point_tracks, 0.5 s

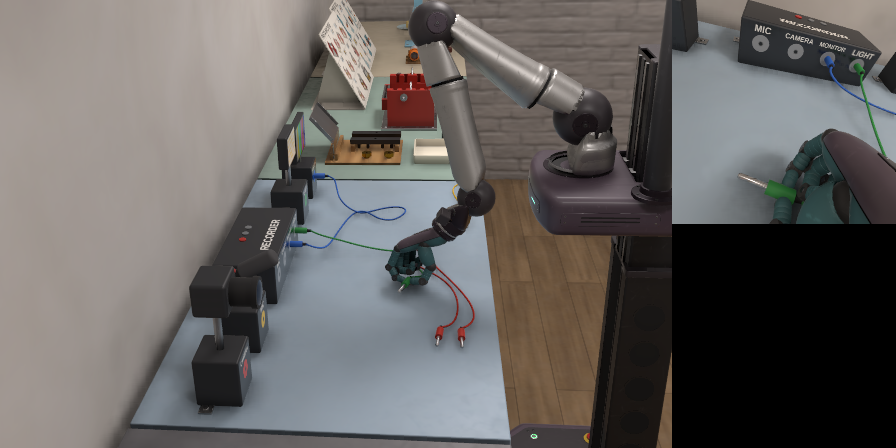R 149 131 1727, -13 98 13, -88 -18 44, 1, tips 18 34 105, 19 57 106, 7 43 71, -10 40 63, -21 39 56. Base. Camera 864, -4 -90 -42
0: (414.3, 229.2, 1.711)
1: (410.6, 286.6, 1.722)
2: (401.5, 284.5, 1.731)
3: (0.018, 0.034, 0.105)
4: (0.019, 0.057, 0.106)
5: (0.007, 0.043, 0.071)
6: (-0.010, 0.040, 0.063)
7: (-0.021, 0.039, 0.056)
base: (0.000, 0.000, 0.000)

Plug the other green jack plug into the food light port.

0: (402.7, 184.2, 1.788)
1: (397.0, 239.3, 1.798)
2: (390.0, 237.3, 1.811)
3: (0.019, 0.040, 0.103)
4: (0.020, 0.051, 0.104)
5: (0.007, 0.043, 0.065)
6: (-0.010, 0.040, 0.058)
7: (-0.021, 0.040, 0.053)
